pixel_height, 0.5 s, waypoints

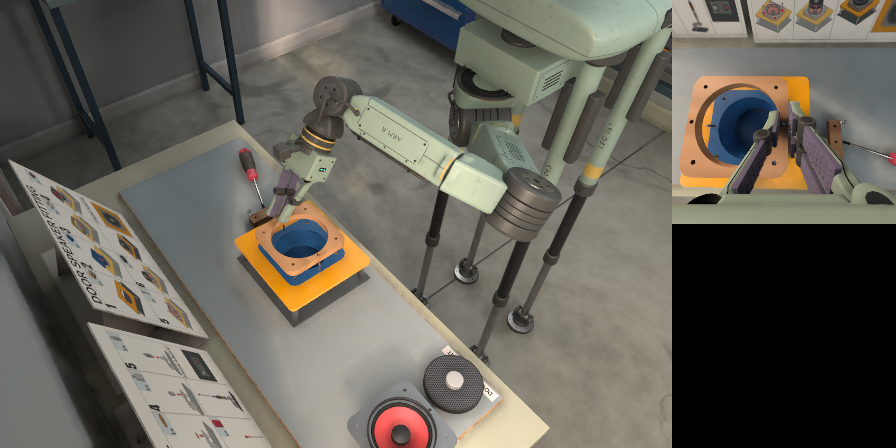R -100 791 722, -44 82 -36, -62 2 79, 10. Base. Camera 921, 0 75 66, 100 0 0

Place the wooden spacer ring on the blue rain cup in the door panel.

R282213120500500500490 B500500500
